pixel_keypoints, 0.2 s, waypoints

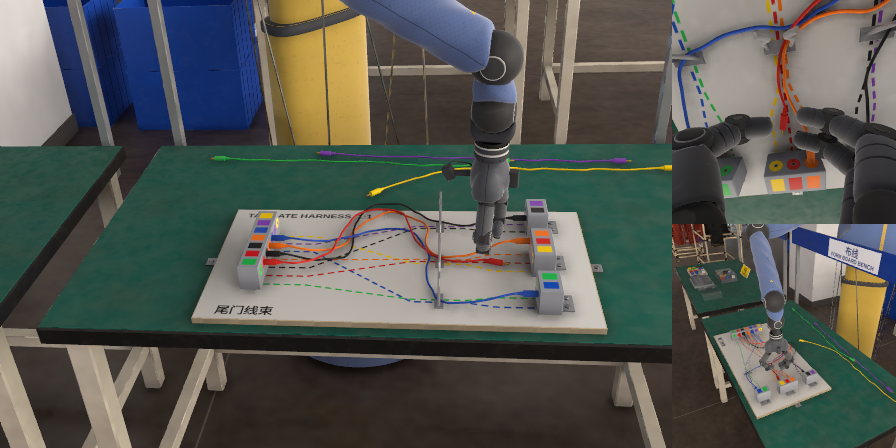R 282 32 1475, 6 85 52, 30 -52 80, 24, tips 0 -24 159, 15 23 160, -15 23 160. Base. Camera 882, -6 -85 -52

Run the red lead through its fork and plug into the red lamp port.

R652440500647534500651515500t500500500i500500500m500500500 B500500500
